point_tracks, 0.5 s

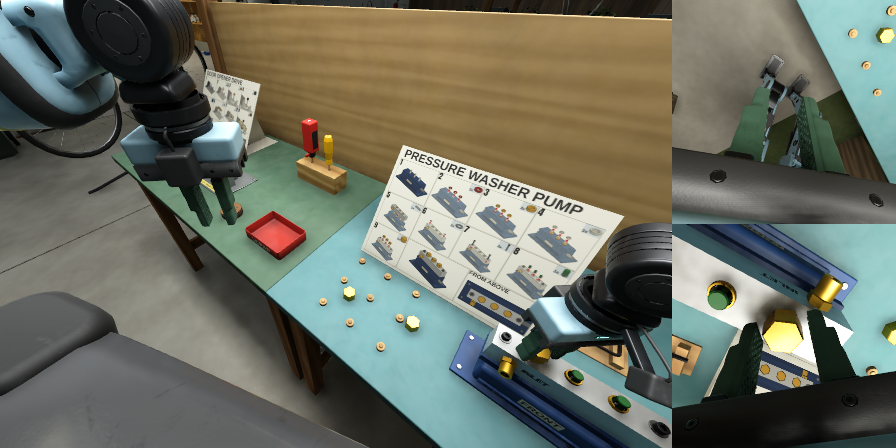R 316 196 389, 0 73 68, -100 3 -3, 37. L -166 -12 354, 0 74 68, 100 -6 7, 24. Base. Camera 546, 0 -73 -68
0: (593.5, 311.4, 0.307)
1: (557.1, 348.6, 0.390)
2: (521.1, 350.5, 0.388)
10: (181.8, 130.2, 0.273)
11: (232.9, 213.3, 0.356)
12: (200.8, 215.1, 0.353)
base: (0.000, 0.000, 0.000)

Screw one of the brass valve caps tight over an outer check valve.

0: (593.3, 311.4, 0.307)
1: (550.1, 349.4, 0.389)
2: (528.1, 349.7, 0.389)
